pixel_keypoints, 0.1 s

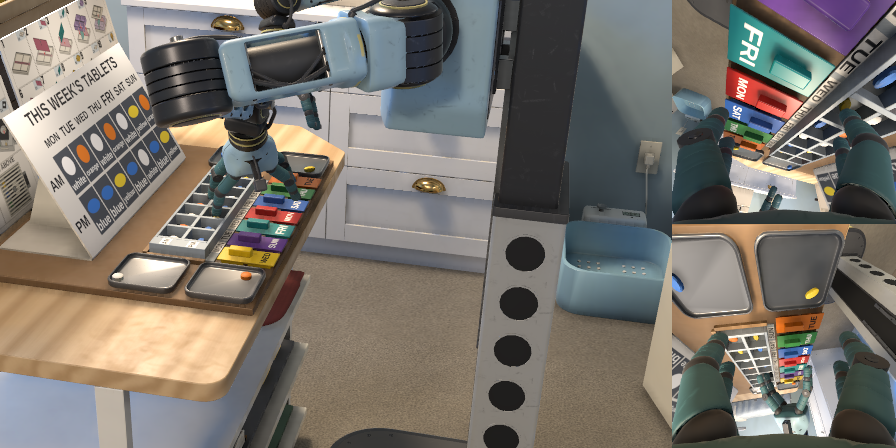R -103 -180 1758, 1 100 -2, 98 -1 -22, 112, tips 18 -66 131, 19 66 131, -19 66 131, -19 -66 131. L -134 -50 1608, 0 61 80, -97 20 -16, 112, tips 18 66 131, 19 -66 131, -19 -66 131, -19 66 131. Base. Camera 1492, 3 -90 -43

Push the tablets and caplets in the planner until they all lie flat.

R441248500407350500477346500t500501501i500500500 L413383501i500500500m500500500r500500500 B500500500
